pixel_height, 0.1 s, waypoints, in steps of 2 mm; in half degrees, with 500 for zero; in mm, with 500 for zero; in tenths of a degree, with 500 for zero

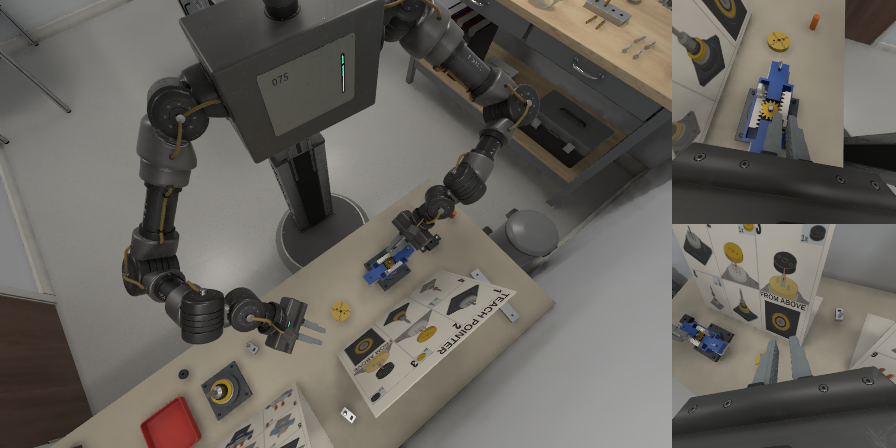R -78 789 44, 67 71 -21, -30 0 -95, 17. L 132 902 295, -54 74 -40, -59 0 80, 8. Base. Camera 1837, -4 92 39, 100 4 0

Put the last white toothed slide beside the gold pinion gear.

R317334524500500502500 L391250465500500500492 B500500499
